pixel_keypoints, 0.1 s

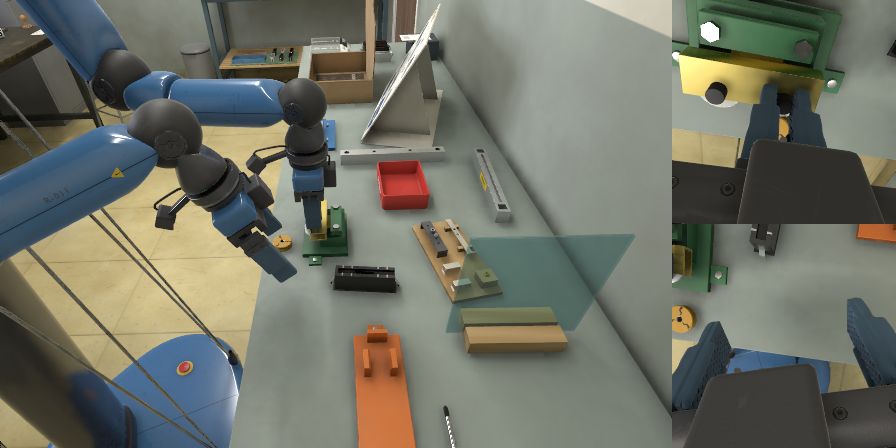R -87 34 594, 45 60 66, 30 60 -74, 94. L -41 -10 756, 4 77 63, 1 63 -77, 12. Base. Camera 538, -4 -77 -64

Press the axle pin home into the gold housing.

R390455500435499500449573500 L471407499477495505476484492 B500500500
